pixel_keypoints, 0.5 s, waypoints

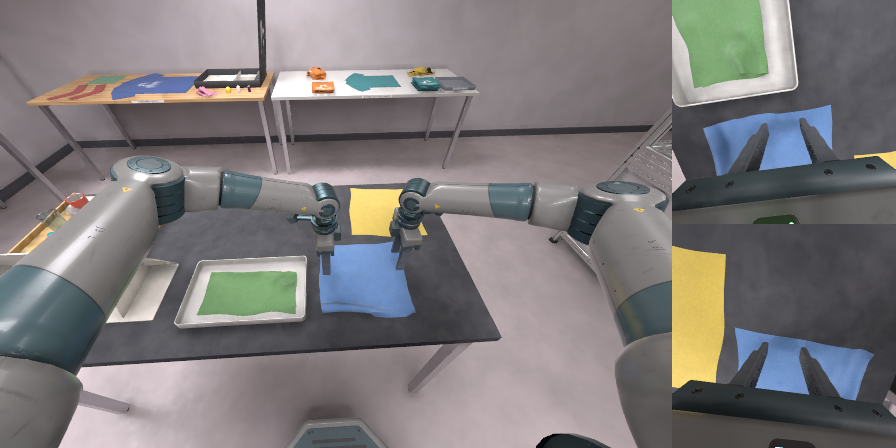R 200 110 803, 0 70 71, 6 71 -70, 58. L -31 123 791, 0 69 72, -6 -72 69, 58. Base. Camera 686, 0 -70 -71

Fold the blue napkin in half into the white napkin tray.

R569534469559554473565586472 L488542468489561472490594470
